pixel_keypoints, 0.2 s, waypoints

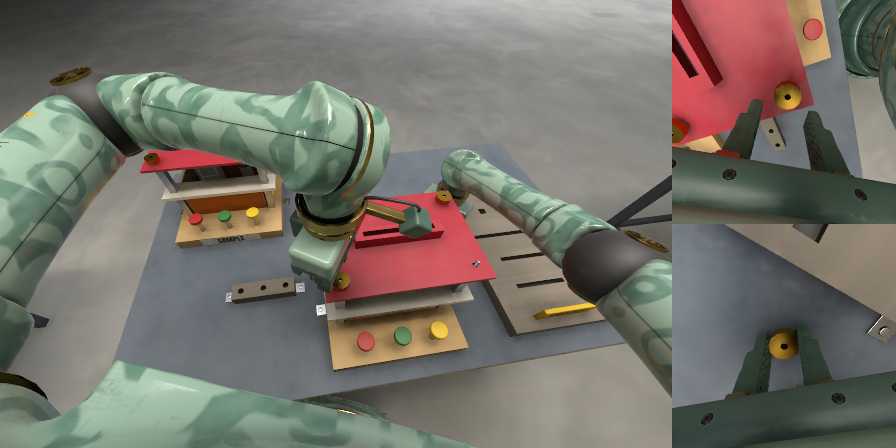R 267 11 702, 0 60 80, 75 52 -40, 26. L -4 64 367, 0 59 80, -40 74 -55, 42. Base. Camera 583, 0 -60 -80

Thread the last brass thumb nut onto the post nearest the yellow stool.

R611460498591499496602509501 L424404454432533465455483468 B500500499
